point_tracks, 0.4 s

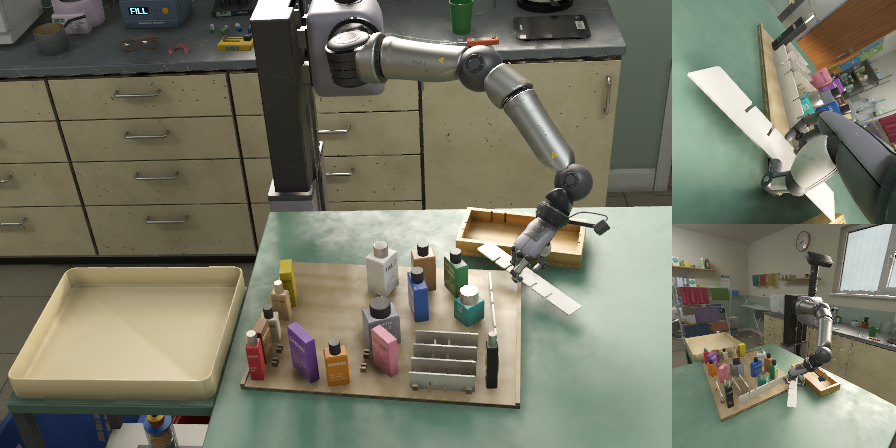R 366 103 1687, -5 81 58, -79 33 -52, 19, tips 14 19 90, 14 63 91, 5 38 54, -8 36 48. Base. Camera 1102, -8 -82 -57
0: (537.5, 226.2, 1.617)
1: (532.8, 273.3, 1.697)
2: (519.3, 280.5, 1.677)
3: (0.014, 0.019, 0.090)
4: (0.014, 0.063, 0.091)
5: (0.005, 0.038, 0.054)
6: (-0.008, 0.036, 0.048)
base: (0.000, 0.000, 0.000)

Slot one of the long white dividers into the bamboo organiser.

0: (540.3, 213.7, 1.616)
1: (532.1, 263.1, 1.692)
2: (525.3, 268.2, 1.677)
3: (0.014, 0.022, 0.089)
4: (0.014, 0.060, 0.090)
6: (-0.008, 0.035, 0.049)
